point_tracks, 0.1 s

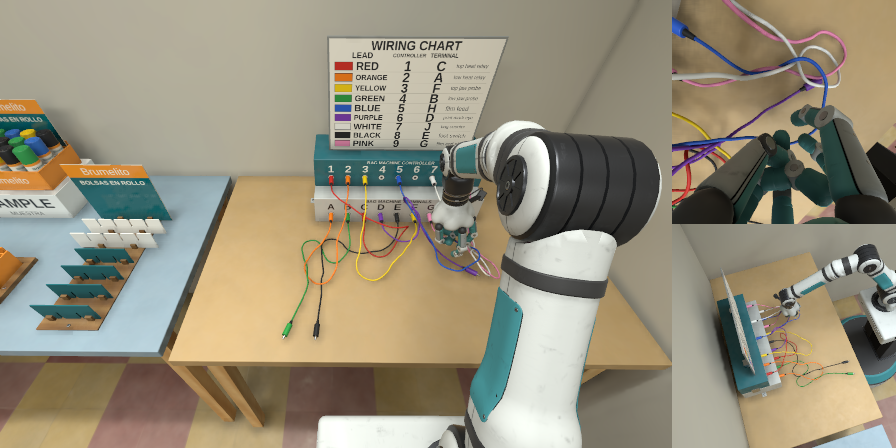R 303 57 835, 13 77 62, -39 62 -69, 26, tips 0 24 107, 26 -8 147, 15 22 147, 5 -11 125, 23 9 79. Base. Head 0 45. Camera 1557, 0 -71 -71
0: (452.8, 208.4, 0.761)
1: (449.3, 238.8, 0.851)
2: (446.9, 250.2, 0.819)
3: (0.000, 0.024, 0.107)
4: (0.026, -0.008, 0.147)
5: (0.015, 0.022, 0.147)
6: (0.005, -0.011, 0.125)
7: (0.023, 0.009, 0.079)
base: (0.000, 0.000, 0.000)
head: (0.001, 0.785)

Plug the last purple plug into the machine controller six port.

0: (454.3, 210.4, 0.773)
1: (450.2, 238.6, 0.868)
2: (449.6, 252.3, 0.829)
3: (0.000, 0.028, 0.100)
4: (0.025, -0.008, 0.147)
6: (0.012, -0.017, 0.113)
7: (0.021, 0.007, 0.092)
